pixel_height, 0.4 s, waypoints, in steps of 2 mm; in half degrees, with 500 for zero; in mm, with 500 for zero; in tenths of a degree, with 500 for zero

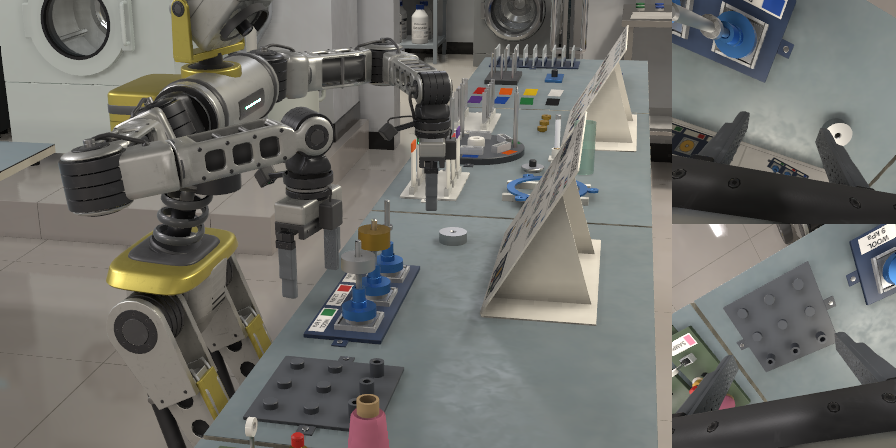R -48 565 1437, 0 100 0, 48 0 88, 110. L 165 616 1951, -1 100 0, 7 0 100, 76. Base. Camera 1567, -1 32 95, 100 2 0

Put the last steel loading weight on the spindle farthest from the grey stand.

R311273501 L452212442500500499500 B500500500
